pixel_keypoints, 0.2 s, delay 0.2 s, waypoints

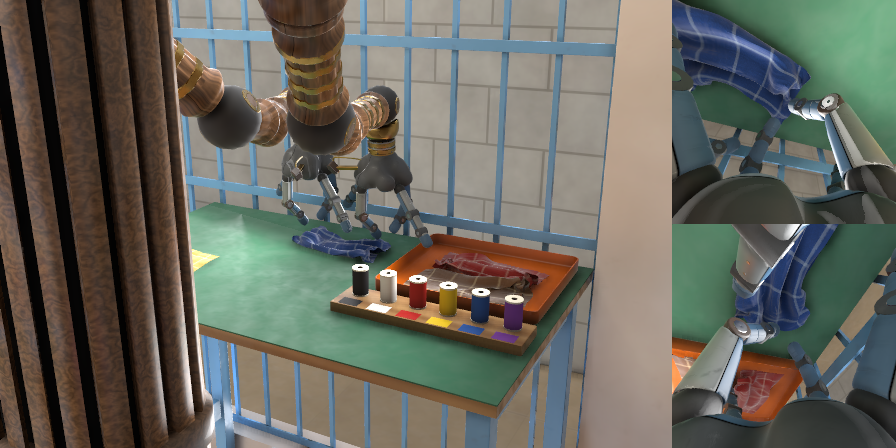R 110 10 1728, 6 92 40, 83 -27 49, 25, tips 0 -22 179, 146 0 157, 0 22 179, -146 0 158. L -56 -21 1823, 6 91 40, -83 27 -49, 25, tips 0 22 179, 146 0 158, 0 -22 179, -146 0 157. Base. Camera 618, -2 -94 -33

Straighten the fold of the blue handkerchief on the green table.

R542429491533510488553501492t500494500i500500500m500506500r500500500 L467413493461490490480481493t500506500i501500499m500494500r500500500 B500500500
